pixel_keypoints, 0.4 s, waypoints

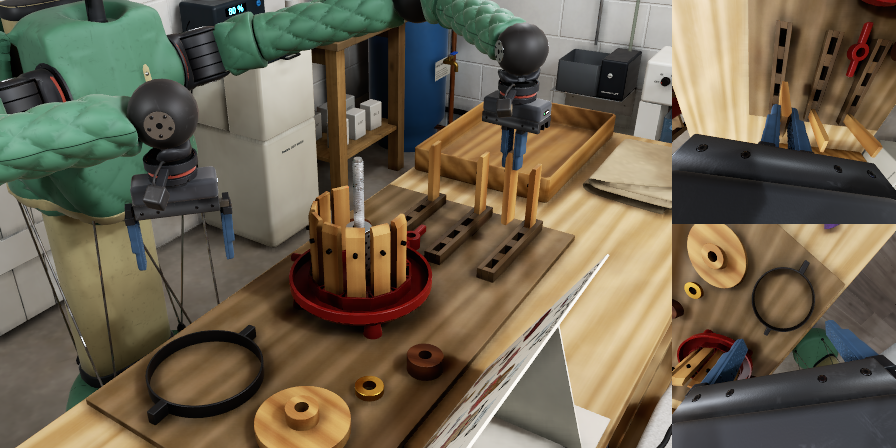R -211 42 1027, 4 87 49, -98 13 -15, 110. L 324 -115 1345, 4 87 49, -76 -29 58, 11. Camera 1629, -3 -87 -49

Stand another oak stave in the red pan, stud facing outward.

R338429500 L607305465601398467607404468
